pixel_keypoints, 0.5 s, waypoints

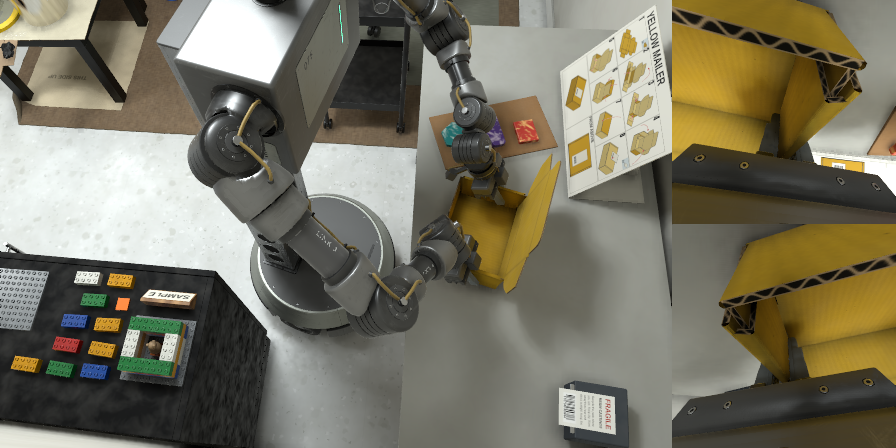R 342 131 1307, 54 51 67, 37 -86 35, 13. L 433 -71 1389, 54 52 66, 37 -85 37, 13. Base. Camera 2101, -7 -41 -91

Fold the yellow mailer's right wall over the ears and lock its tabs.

R617547513634588513637575511 L646424514663457512661468514 B500500500
